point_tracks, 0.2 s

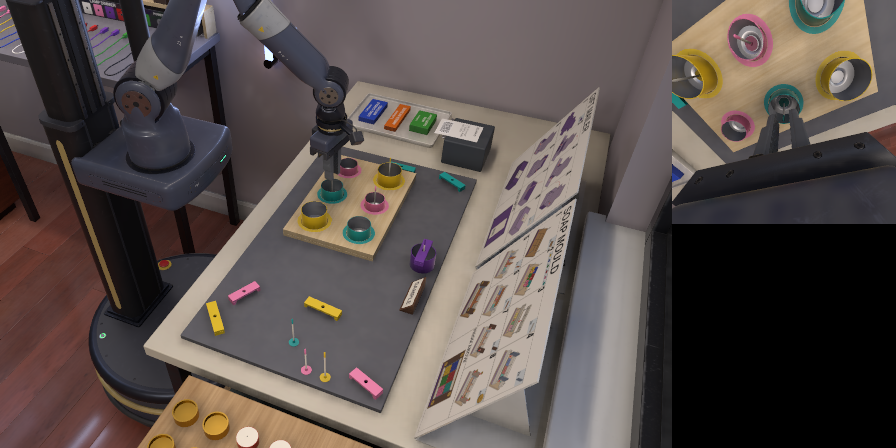R -9 -124 1435, 1 74 67, -54 57 -62, 18. Base. Camera 971, 0 -74 -67
0: (330.7, 127.5, 1.355)
1: (335.7, 166.5, 1.447)
2: (327.0, 174.7, 1.423)
base: (0.000, 0.000, 0.000)

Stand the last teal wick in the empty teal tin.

0: (329.6, 122.2, 1.328)
1: (335.0, 161.9, 1.421)
2: (325.3, 171.0, 1.395)
